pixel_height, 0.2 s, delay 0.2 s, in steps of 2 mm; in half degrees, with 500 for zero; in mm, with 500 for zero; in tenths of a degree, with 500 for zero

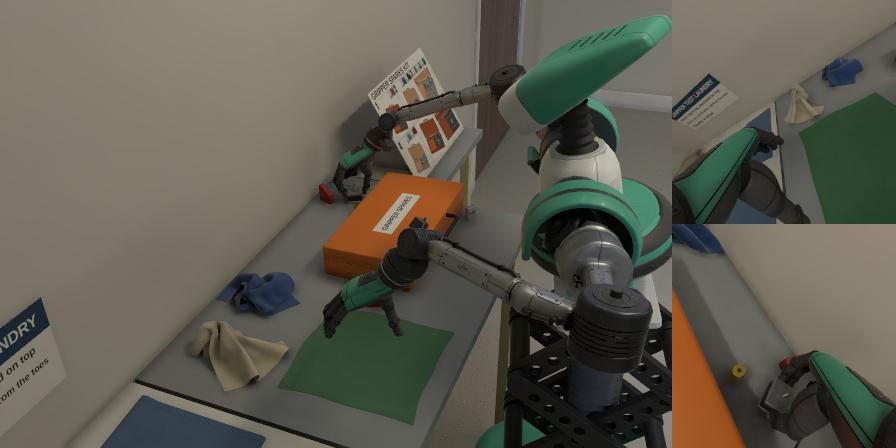R -12 1006 1862, -1 100 0, -100 -1 -4, 37, tips 15 21 124, 23 73 125, 6 73 125, -10 41 61, -21 40 55. L -2 856 1070, 0 100 0, 97 0 -23, 96, tips 15 12 123, 21 -106 124, 4 -106 125, -13 -107 122, -28 -104 102. Base. Camera 1838, -3 51 86, 100 6 0

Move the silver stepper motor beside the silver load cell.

R353188417500500500486t501519496i499490498m500490497r500501497l500500497 L364326491 B500500500
